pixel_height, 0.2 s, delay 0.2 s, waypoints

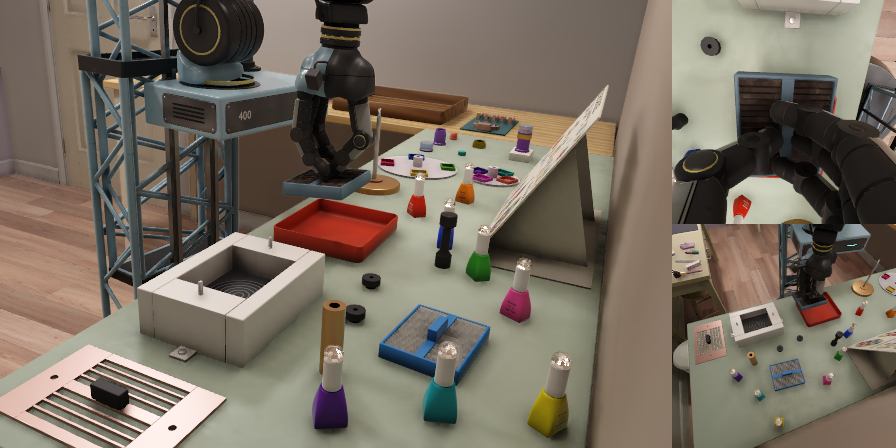R 5 252 920, -3 100 0, -91 -3 41, 6, tips 0 -13 174, 30 -4 173, 0 16 179, -30 -1 174. Camera 407, 2 36 93, 100 -6 0

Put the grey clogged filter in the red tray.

R344204063501499500494t500513495i500501501m500481493r500500500
